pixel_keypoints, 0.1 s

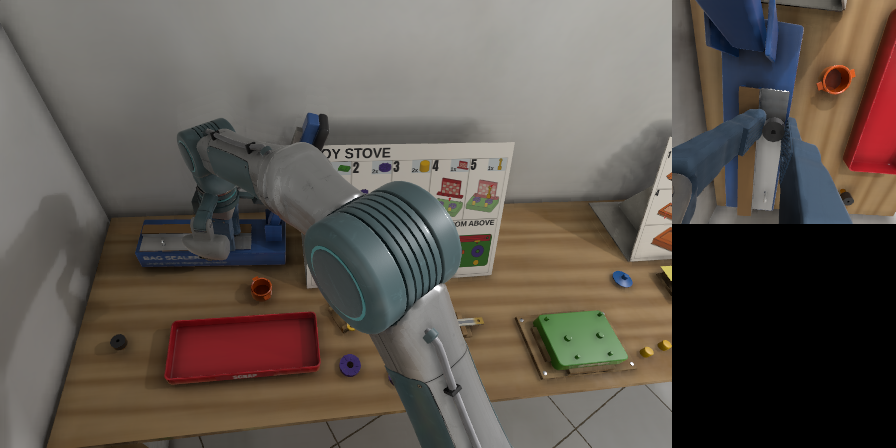R -219 39 804, -10 63 77, -7 77 -63, 24. Base. Camera 752, 9 -62 -78

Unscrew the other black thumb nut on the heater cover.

R387467501392517495397536507 B500500500
